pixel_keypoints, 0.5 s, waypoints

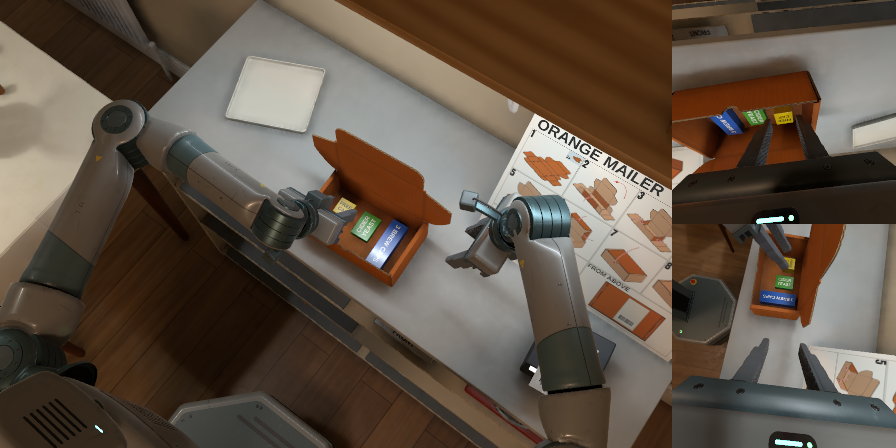R 225 41 1175, -22 17 96, 58 -77 27, 55. L 7 -31 1334, 39 -11 91, -82 -50 29, 44. Base. Camera 1263, -9 -39 -92

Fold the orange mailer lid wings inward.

R664491514624536513646486513 L459450451482436453503473450 B500500500
